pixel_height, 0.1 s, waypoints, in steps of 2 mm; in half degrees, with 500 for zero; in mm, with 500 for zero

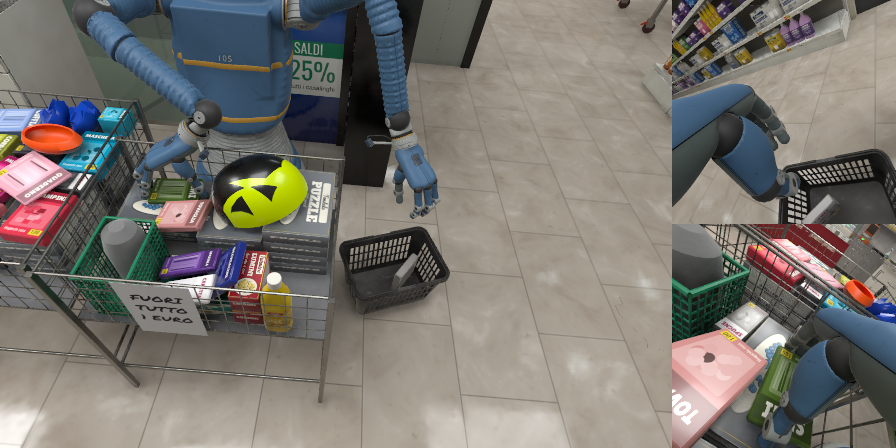R -465 960 907, -1 100 -5, -100 -2 -6, 154, tips 27 -16 197, 37 167 198, 7 167 199, -22 166 194. L 332 1054 983, 4 100 -6, -57 7 82, 60, tips 27 -32 198, 37 -118 199, 7 -118 199, -22 -119 193. Camera 1644, 5 77 64, 100 -6 0

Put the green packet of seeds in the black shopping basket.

R175191342500500498489t500518505i500488504m500494501r501497501 L407204295500499500499t499500500i500501500r500500500
